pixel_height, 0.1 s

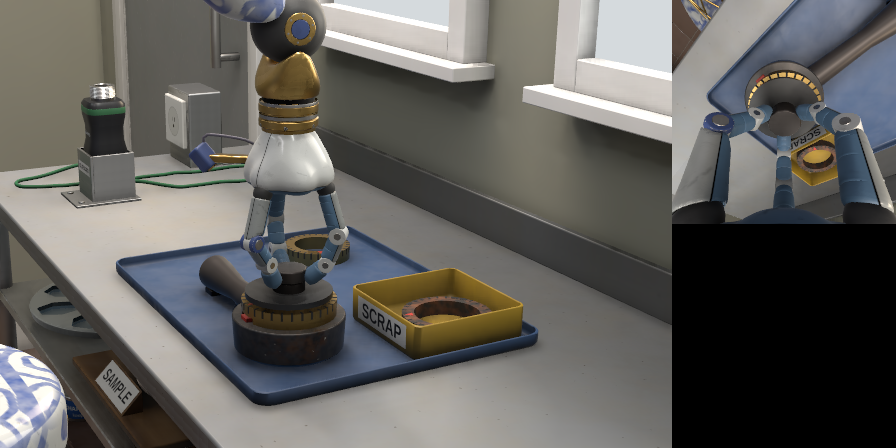R -44 388 1095, 0 100 0, 65 0 76, 31, tips 0 -23 146, 21 12 146, -20 11 146. Camera 481, 0 30 96, 100 -1 0

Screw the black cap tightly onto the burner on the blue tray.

R287268092501556500485t500519491i477486487m523486487
